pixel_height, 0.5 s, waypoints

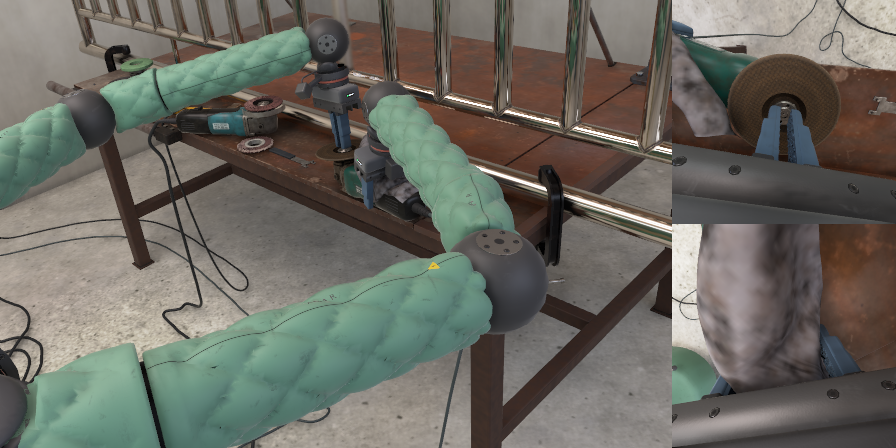R 28 642 1161, -7 97 24, 90 -4 44, 64. L -47 582 1302, 6 99 -11, -56 12 82, 10. Camera 678, -5 51 86, 99 11 0

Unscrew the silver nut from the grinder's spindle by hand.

R384193040500500499490 L343145085501521497500
